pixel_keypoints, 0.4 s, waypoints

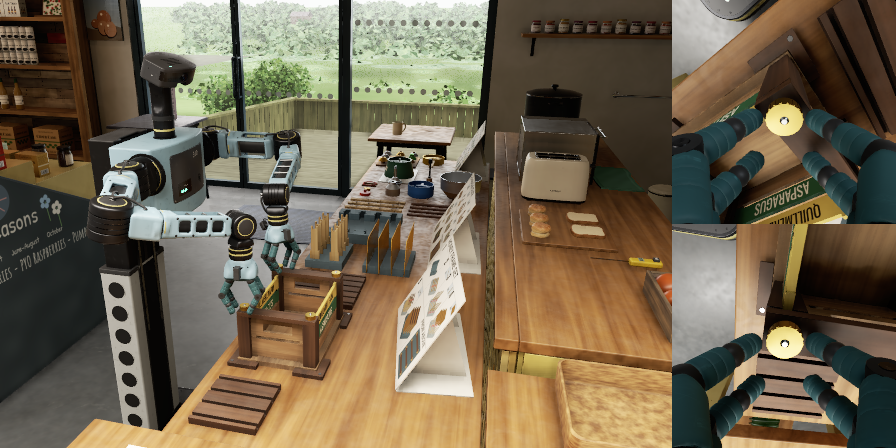R -242 213 1501, -1 96 27, 100 3 -8, 31, tips 19 -23 131, 19 23 131, -19 23 131, -19 -23 131. L -162 125 1742, 5 96 29, 76 -22 61, 30, tips 18 23 131, 19 -23 131, -19 -23 131, -19 23 131. Base. Camera 1676, 0 -94 -35

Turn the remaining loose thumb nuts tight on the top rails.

R406556500401622495417619506t500504500i500495500m500495500r500505500 L443504501450556503444563502t500494500i500505500m500504501r500496501 B500500500
